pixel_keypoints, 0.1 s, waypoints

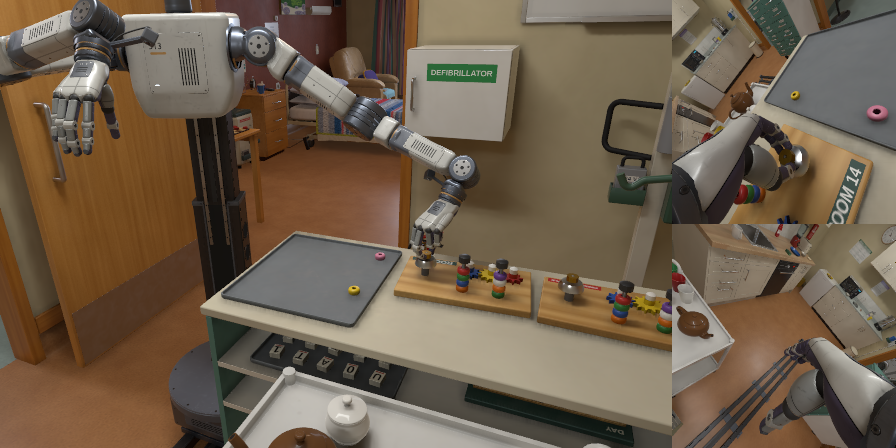R -425 -152 878, 2 92 39, -4 39 -92, 96, tips 15 -12 123, 21 106 124, 4 106 125, -13 107 122, -28 104 102. L 232 71 1249, 1 92 39, 81 -24 54, 18, tips 14 -31 123, 23 -63 125, 6 -64 125, -10 -43 56, -22 -42 51. Base. Camera 640, -2 -92 -39

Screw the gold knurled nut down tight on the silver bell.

R251271500 L591475499592538496585542502t500497499i500502499m500502499r500500500l500500500 B500500500
